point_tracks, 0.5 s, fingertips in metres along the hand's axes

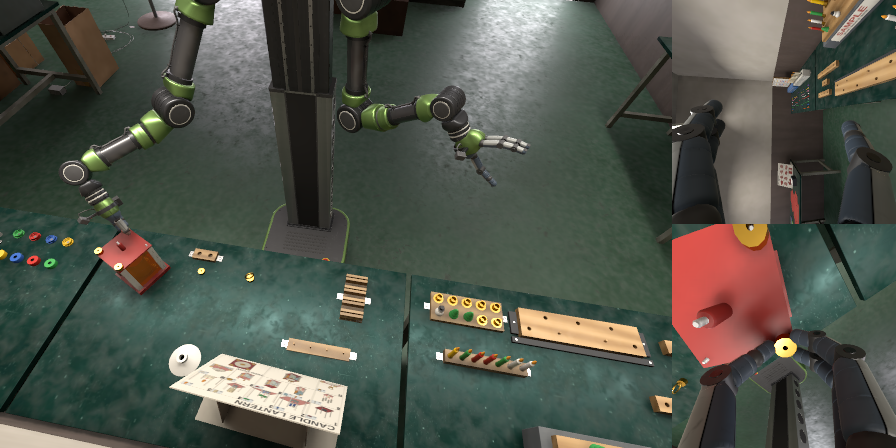R -726 15 1183, -2 57 82, -73 -57 37, 16, tips 0 -17 145, 12 15 146, -12 16 146. L 467 -159 946, 78 59 -22, -14 50 86, 126, tips 0 75 145, 12 -74 147, -12 -74 147. Base. Camera 1176, 3 -58 -81
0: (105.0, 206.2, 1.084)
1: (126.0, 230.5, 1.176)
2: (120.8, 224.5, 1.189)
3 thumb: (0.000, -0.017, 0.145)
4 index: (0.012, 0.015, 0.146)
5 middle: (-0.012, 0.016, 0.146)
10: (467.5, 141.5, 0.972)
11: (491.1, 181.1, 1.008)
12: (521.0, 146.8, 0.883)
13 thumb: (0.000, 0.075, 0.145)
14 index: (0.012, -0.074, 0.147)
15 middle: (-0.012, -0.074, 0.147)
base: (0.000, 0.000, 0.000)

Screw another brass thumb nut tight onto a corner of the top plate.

0: (105.0, 205.5, 1.085)
1: (121.8, 229.8, 1.177)
2: (124.2, 224.7, 1.189)
3 thumb: (0.000, -0.008, 0.142)
4 index: (0.012, 0.009, 0.144)
5 middle: (-0.012, 0.010, 0.143)
10: (467.5, 141.4, 0.973)
11: (491.1, 181.1, 1.008)
12: (521.0, 146.7, 0.883)
